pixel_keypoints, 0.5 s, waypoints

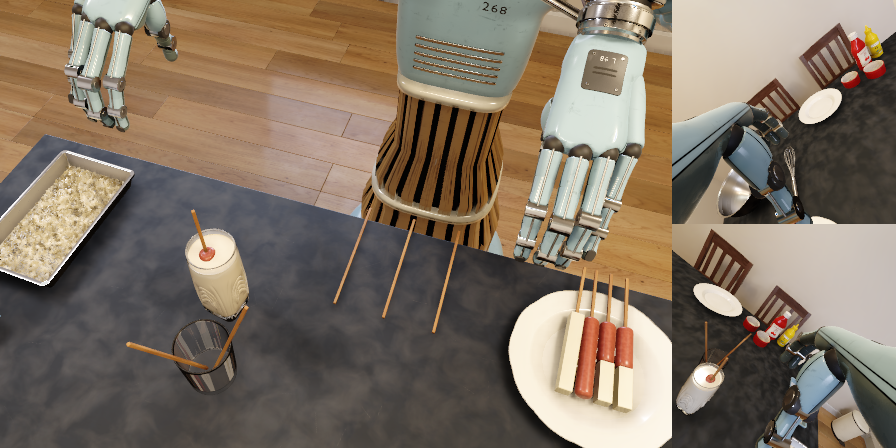R -235 -173 697, 0 60 80, -32 76 -57, 108, tips 16 23 126, 25 155 127, 7 155 127, -11 156 122, -28 156 103. L 207 -25 576, 0 60 80, 32 -76 57, 108, tips 16 -23 126, 25 -155 127, 6 -155 127, -11 -156 122, -28 -156 103. Camera 804, 0 -60 -80

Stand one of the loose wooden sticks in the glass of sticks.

R269130463328218470272314467 L754294455716372465702514462
